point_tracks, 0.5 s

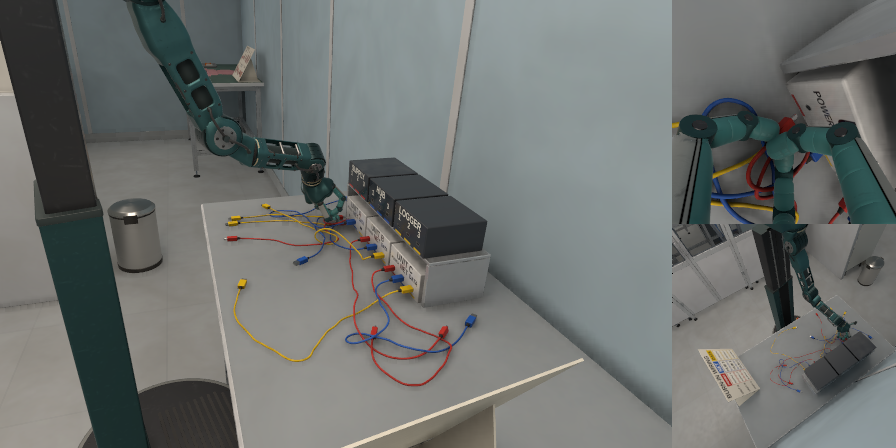R 7 -25 1399, 52 67 53, 68 4 -73, 8, tips 0 -14 138, -6 -4 127, -13 8 138. Base. Camera 596, 3 -90 -42
0: (315.9, 187.1, 1.336)
1: (334.3, 214.7, 1.409)
2: (340.6, 215.0, 1.389)
3: (0.000, -0.014, 0.138)
4: (-0.006, -0.004, 0.127)
5: (-0.013, 0.008, 0.138)
base: (0.000, 0.000, 0.000)

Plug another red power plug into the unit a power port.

0: (317.3, 187.7, 1.341)
1: (338.5, 214.2, 1.410)
2: (342.8, 214.3, 1.395)
3: (0.000, -0.005, 0.133)
4: (-0.002, -0.001, 0.132)
5: (-0.003, 0.002, 0.131)
